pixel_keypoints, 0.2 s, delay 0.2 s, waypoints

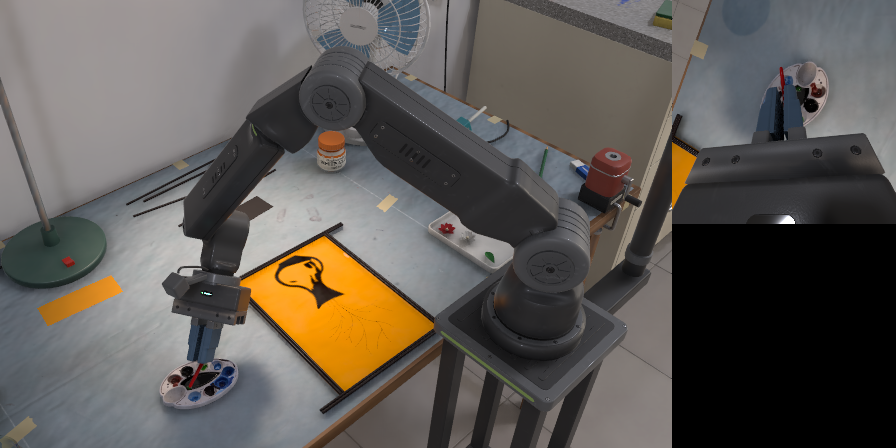R -194 186 1015, -19 98 -7, -96 -17 20, 5. Camera 861, 0 -77 -64

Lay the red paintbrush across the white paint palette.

R371604503368730503349725502
